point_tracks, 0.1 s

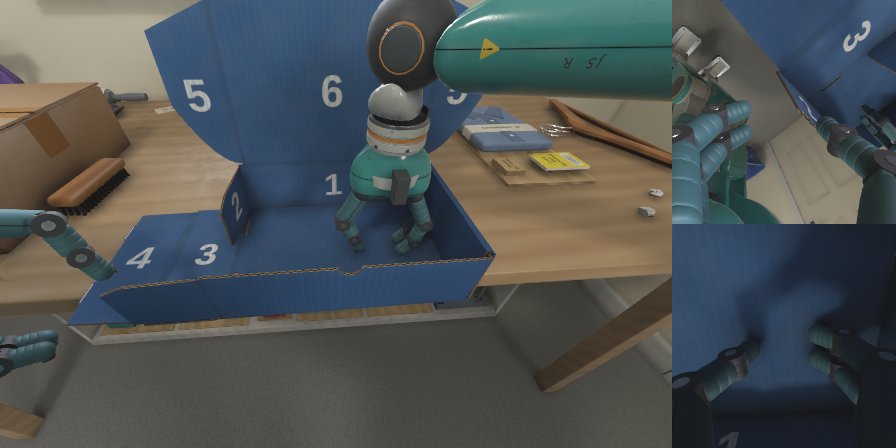R 62 24 374, 0 74 67, 100 -6 6, 40, tips 0 -29 145, 12 28 147, -12 28 146. L -238 71 232, 57 53 63, 48 -84 27, 54, tips 0 36 146, 12 -35 147, -12 -35 147. Base. Head 0 42. Camera 1038, 0 -74 -67
0: (390.2, 165.2, 0.293)
1: (357.6, 241.7, 0.372)
2: (399.4, 238.9, 0.376)
3: (0.000, -0.029, 0.145)
4: (0.012, 0.028, 0.147)
5: (-0.012, 0.028, 0.146)
10: (-182.8, 234.6, 0.157)
11: (93.8, 266.2, 0.242)
12: (29.6, 344.1, 0.222)
13: (0.000, 0.036, 0.146)
14: (0.012, -0.035, 0.147)
15: (-0.012, -0.035, 0.147)
base: (0.000, 0.000, 0.000)
head: (0.000, 0.733)

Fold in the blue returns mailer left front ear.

0: (389.2, 173.9, 0.299)
1: (355.8, 247.9, 0.378)
2: (400.8, 244.7, 0.382)
3: (0.000, -0.034, 0.146)
4: (0.012, 0.027, 0.147)
5: (-0.012, 0.030, 0.147)
10: (-153.8, 232.0, 0.161)
11: (107.9, 264.1, 0.246)
12: (45.7, 340.6, 0.226)
13: (0.000, 0.037, 0.146)
15: (-0.012, -0.036, 0.147)
